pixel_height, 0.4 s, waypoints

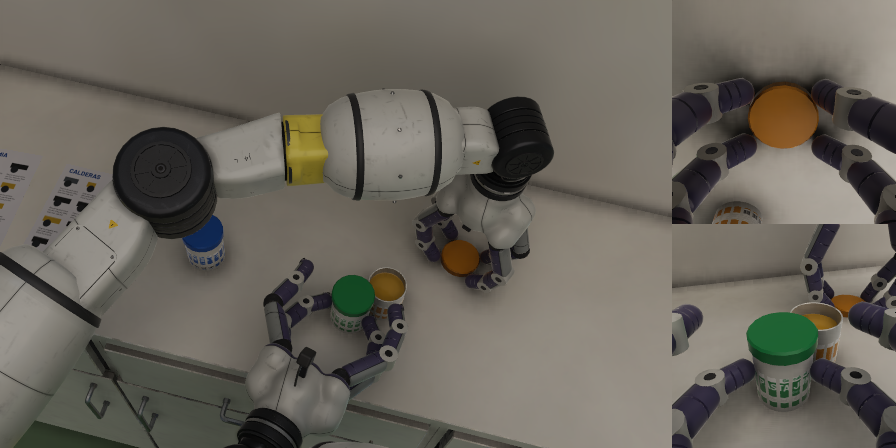R 87 1032 463, 45 21 87, 89 0 -45, 133, tips 30 -87 235, 29 72 234, -29 38 233, -29 -42 234. L 295 1086 594, 0 100 0, 79 0 -61, 51, tips 30 37 235, 29 -40 235, -29 -40 235, -29 41 234. Camera 1110, 6 86 51, 100 -6 0

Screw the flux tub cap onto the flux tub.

R348305079500500500499i500500500m500499499r500501500 L461254021500500500486t500494500i500506500m500505500r500492500
